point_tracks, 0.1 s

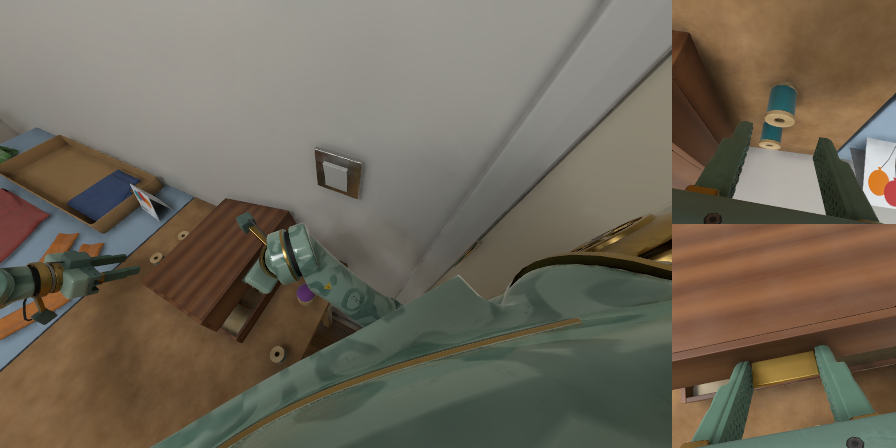R -167 93 502, -51 24 82, 44 -75 49, 50. L -537 104 578, 33 -4 94, -85 -46 28, 50. Base. Camera 619, 0 -57 -82
0: (276.0, 258.7, 0.403)
1: (250.2, 278.2, 0.485)
2: (269.1, 251.8, 0.519)
10: (55.0, 275.7, 0.464)
11: (117.5, 256.7, 0.587)
12: (133.5, 270.5, 0.568)
base: (0.000, 0.000, 0.000)

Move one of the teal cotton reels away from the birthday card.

0: (276.0, 258.8, 0.403)
1: (251.2, 277.0, 0.487)
2: (268.5, 252.7, 0.518)
10: (62.5, 273.6, 0.476)
11: (123.7, 255.0, 0.599)
12: (138.6, 268.6, 0.577)
